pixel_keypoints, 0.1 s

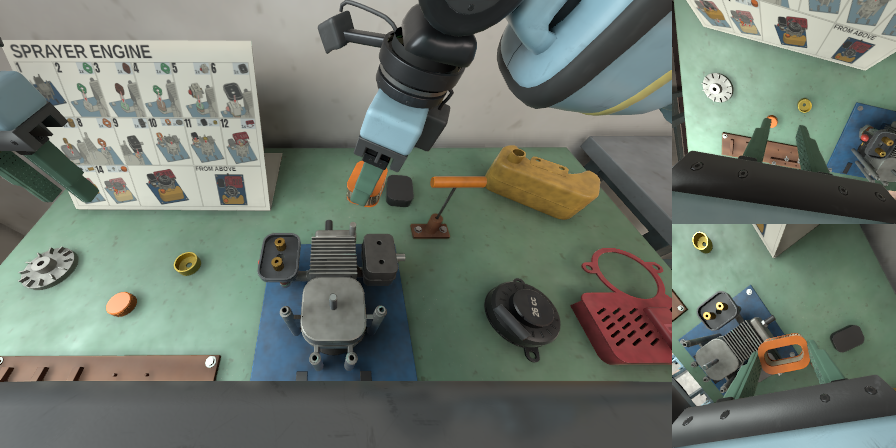R 43 -62 326, -19 51 84, 36 -76 54, 61. L -319 -40 292, 0 58 82, 100 0 0, 36. Base. Head 0 54. Camera 402, 0 -58 -81

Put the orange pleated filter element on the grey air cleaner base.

R524332469491491477504429469 L116289500 B500500500
